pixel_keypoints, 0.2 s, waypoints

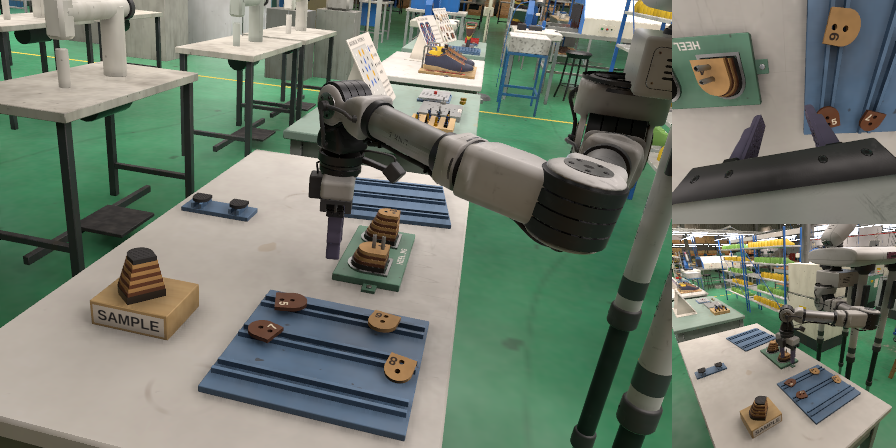R -2 29 957, -7 92 40, -8 39 -92, 57. Base. Camera 494, 8 -92 -39

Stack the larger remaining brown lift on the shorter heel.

R480439464476532467474564464 B500500500
